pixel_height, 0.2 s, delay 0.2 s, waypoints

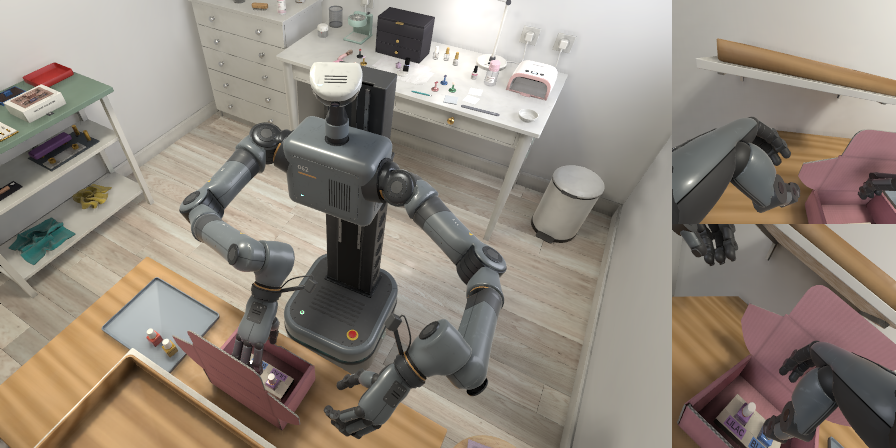R -162 894 429, -2 99 -13, -38 -13 -91, 62, tips 16 8 124, 27 86 125, 6 87 125, -16 87 121. L 3 808 297, -70 67 24, 32 -1 95, 35, tips 17 -21 123, 26 -73 124, 6 -72 124, -15 -73 121. Base. Camera 1047, 0 74 68, 100 0 0

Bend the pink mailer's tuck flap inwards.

R264345193485489504501t500500500i500500500m500500500r500500500 L338398239500500500501t500500500i500500500m500501500r500499500 B500500500
